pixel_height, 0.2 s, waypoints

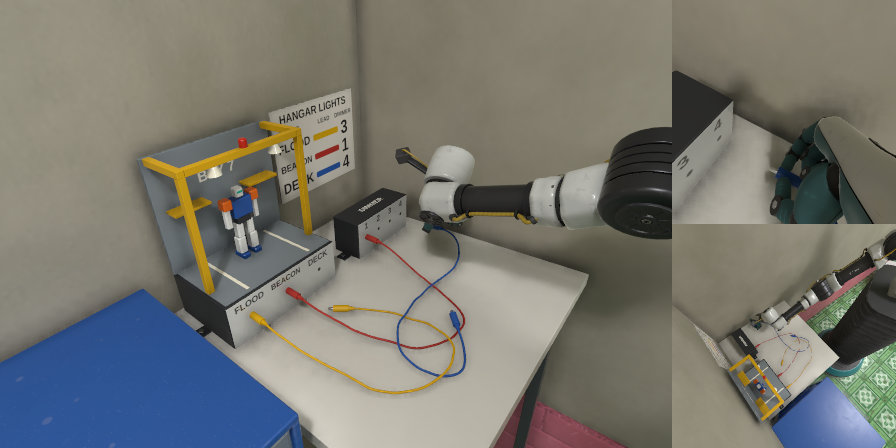R 179 467 793, -27 95 15, 62 6 78, 1, tips 17 35 105, 19 56 108, 7 46 62, -10 43 55, -22 42 50. Base. Camera 497, -3 48 87, 100 7 0

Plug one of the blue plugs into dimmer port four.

R430227032500500500499t502507497i502493496m500500500r500500500l500500500 B500500500
